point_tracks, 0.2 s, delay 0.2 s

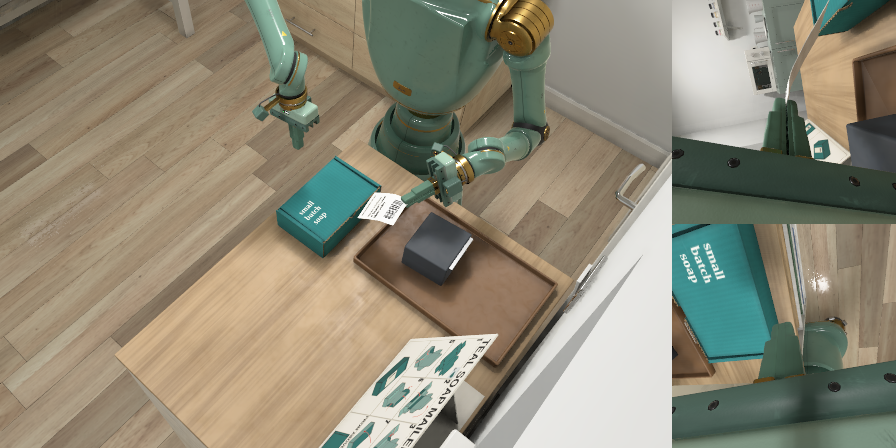R -90 -191 1446, 5 66 75, -77 -45 45, 0. L 158 -52 1349, -86 48 -15, 29 71 65, 0. Base. Camera 2061, 2 -55 -84
0: (291.7, 100.7, 1.356)
1: (300.1, 143.6, 1.441)
2: (293.8, 140.2, 1.450)
10: (452.5, 173.5, 1.366)
11: (407.9, 202.5, 1.355)
12: (406.0, 195.9, 1.342)
base: (0.000, 0.000, 0.000)

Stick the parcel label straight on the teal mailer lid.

0: (291.6, 100.7, 1.356)
1: (300.1, 143.5, 1.441)
2: (293.8, 140.2, 1.450)
10: (417.6, 158.5, 1.406)
11: (373.2, 185.7, 1.397)
12: (371.1, 179.0, 1.384)
